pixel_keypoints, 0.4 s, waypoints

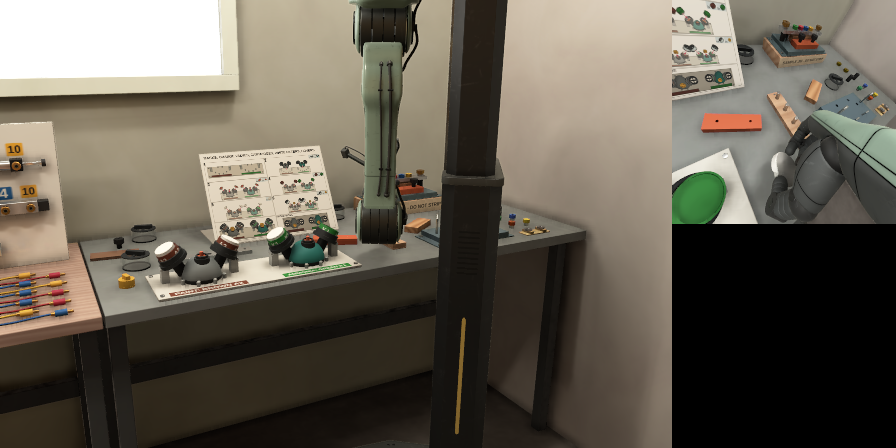R 91 -2 1755, -30 95 12, 47 4 88, 22, tips 22 26 129, 23 84 130, 8 52 88, -13 49 79. Base. Camera 568, 0 -96 -27

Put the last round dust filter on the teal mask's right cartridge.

R531433497513491494514491492t500501499i500499500m500500500r500500499 B500500500
